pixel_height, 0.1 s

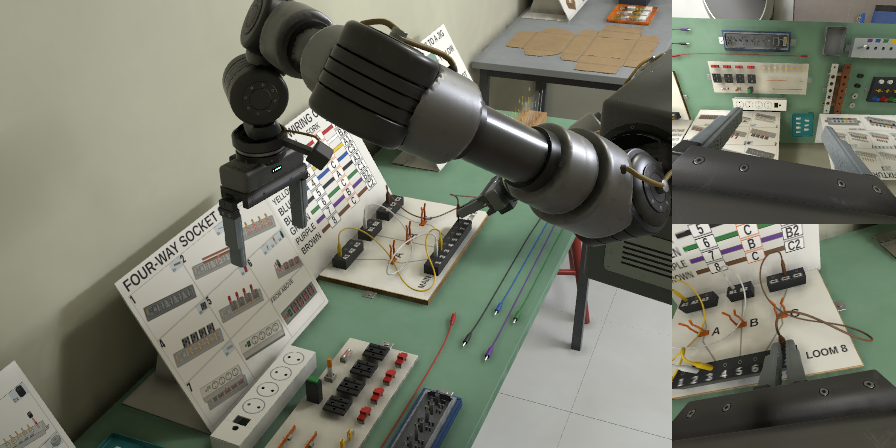R 246 931 1692, -70 63 35, 44 0 90, 8. L -115 568 983, 0 100 0, -62 0 -78, 110. Base. Camera 998, -2 49 87, 100 5 0

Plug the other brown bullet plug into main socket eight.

R465211063499500498492 L268235429500500500500 B500500500
